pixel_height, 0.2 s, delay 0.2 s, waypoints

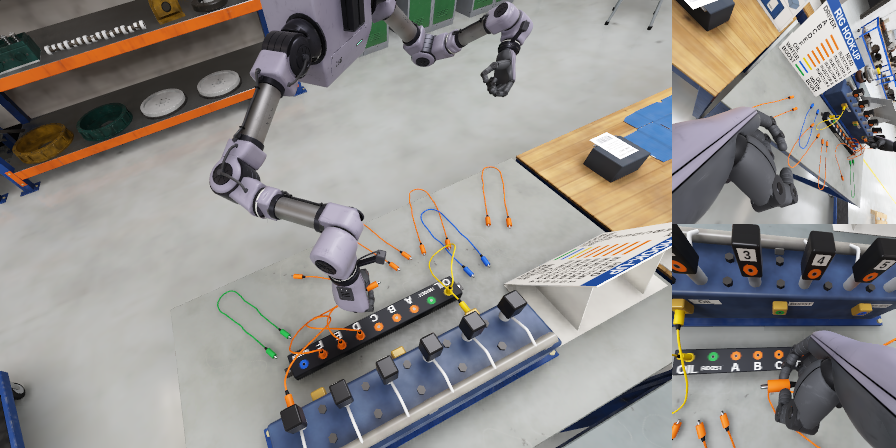R -16 724 351, 26 78 57, -7 61 -79, 2, tips 13 33 108, 22 56 110, 5 45 62, -12 43 56, -28 41 51. L 401 619 972, -86 18 -48, -46 -70 55, 12, tips 15 -27 108, 23 -66 109, 5 -43 74, -11 -40 66, -27 -37 59. Base. Camera 893, -11 79 60, 99 13 0

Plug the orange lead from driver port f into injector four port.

R368296180498539508498t504513494i499487492m500500500r500500499l500500500 L485087273500500500499t499501500i500500500m500500498r500500499l500500500 B500500500
